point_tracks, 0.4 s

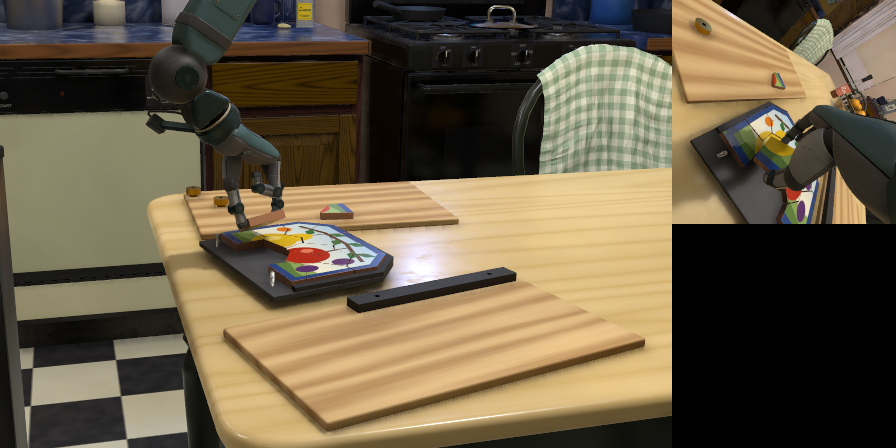R -110 -14 1330, 11 98 16, 74 -18 65, 30, tips 14 16 124, 15 75 125, 6 45 63. Base. Camera 1198, 2 -96 -29
0: (247.8, 129.7, 1.312)
1: (244.2, 216.4, 1.314)
2: (271.7, 210.3, 1.346)
3: (0.014, 0.016, 0.124)
4: (0.015, 0.075, 0.125)
5: (0.006, 0.045, 0.063)
base: (0.000, 0.000, 0.000)

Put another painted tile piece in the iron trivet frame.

0: (233.7, 138.6, 1.287)
1: (235.0, 226.1, 1.291)
2: (255.4, 221.8, 1.313)
3: (0.015, 0.030, 0.122)
4: (0.016, 0.062, 0.123)
